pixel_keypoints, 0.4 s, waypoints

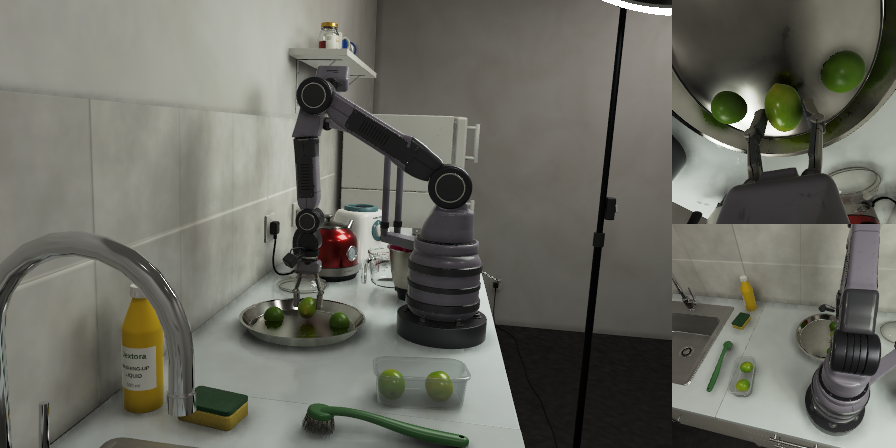R -67 187 1391, -3 99 16, -97 -7 23, 44. Camera 457, 3 -99 -16

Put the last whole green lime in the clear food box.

R468499460478576461456573459
